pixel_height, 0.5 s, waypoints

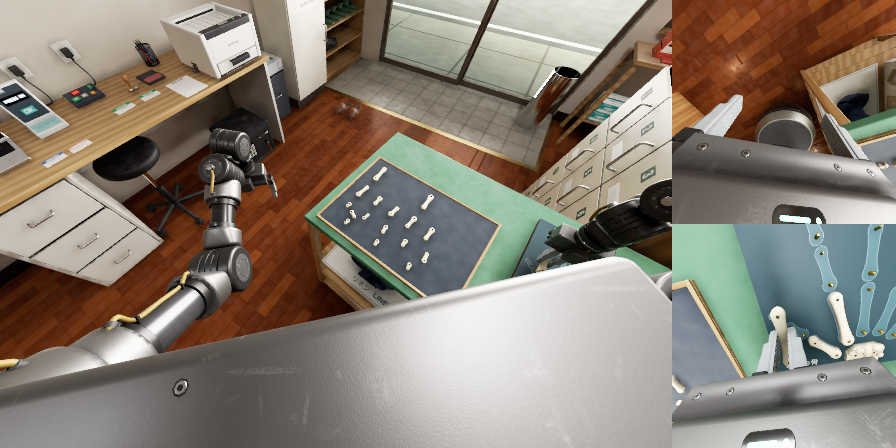R 587 590 230, 0 100 0, 77 0 -64, 12. L -263 590 454, 0 100 0, 98 0 20, 110. Base. Camera 660, 0 86 51, 100 0 0

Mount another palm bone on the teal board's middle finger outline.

R588291053500500500488 L255196070 B500500500
